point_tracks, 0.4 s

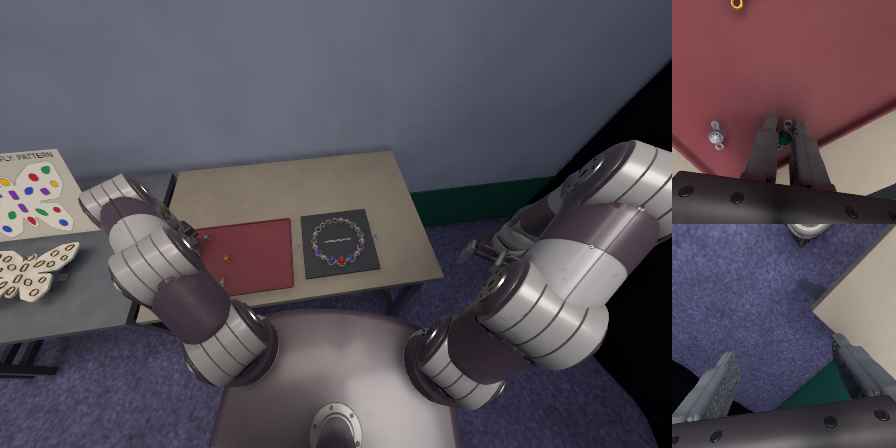R 417 123 701, 0 55 83, -87 -41 27, 94. L -505 97 858, 1 56 83, -57 68 -46, 17. Base. Camera 790, 0 -55 -83
0: (503.3, 245.8, 0.601)
1: (499.9, 274.7, 0.685)
2: (459.2, 256.7, 0.716)
10: (173.6, 232.5, 0.759)
11: (188.1, 254.3, 0.850)
12: (196.9, 246.6, 0.867)
base: (0.000, 0.000, 0.000)

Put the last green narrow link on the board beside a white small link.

0: (503.4, 245.8, 0.601)
1: (499.9, 274.7, 0.685)
2: (459.2, 256.7, 0.716)
10: (171.2, 229.6, 0.746)
11: (186.5, 251.7, 0.838)
12: (194.8, 244.6, 0.853)
